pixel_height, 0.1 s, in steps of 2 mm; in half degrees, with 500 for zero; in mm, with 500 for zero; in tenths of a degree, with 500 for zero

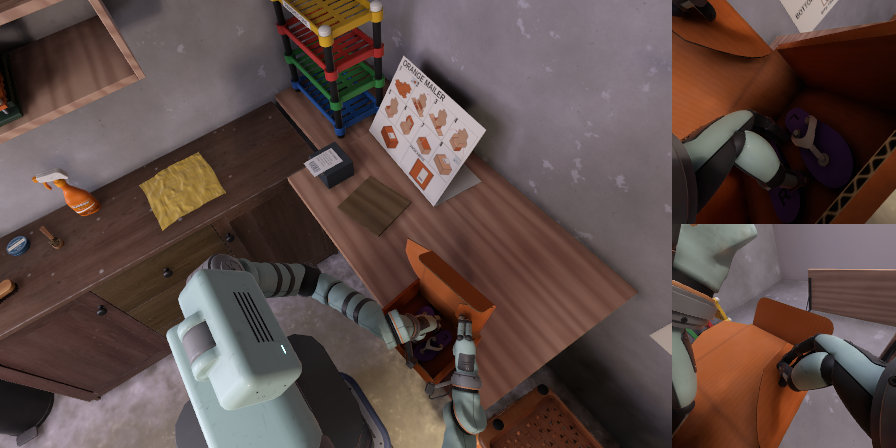R 184 964 315, 17 38 91, 7 -93 37, 0, tips 15 53 95, 17 58 105, 4 39 101. L 108 1106 334, 0 100 -1, -86 0 -51, 50, tips 12 -9 105, 17 -68 105, 4 -74 105. Base. Camera 1941, -10 84 54, 99 12 0

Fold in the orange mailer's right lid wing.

R465313488500500500503t498485508i501512501m500506503 L423334411500500501507t500503500i500494501m500500500 B500500500
